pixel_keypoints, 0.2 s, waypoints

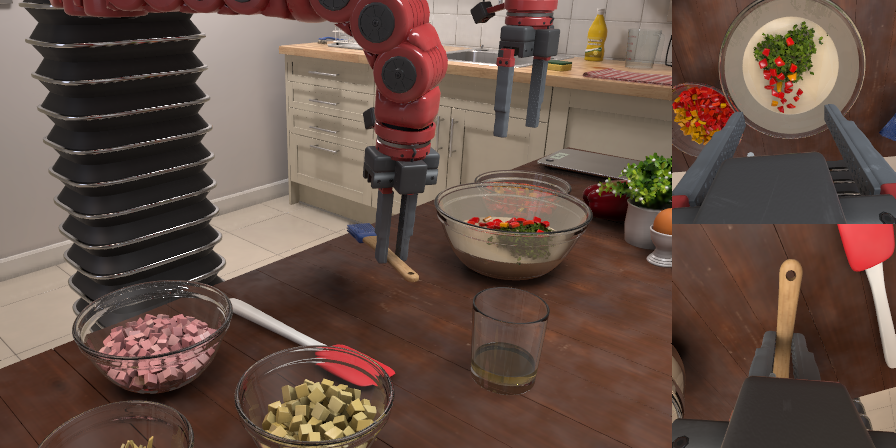R 71 35 784, -5 89 46, -96 8 -27, 16. L 266 -147 901, 0 93 37, -71 26 -66, 80. Camera 415, 0 -93 -37

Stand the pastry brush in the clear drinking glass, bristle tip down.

R575324471577471449562472453 L688222500661357500696342500
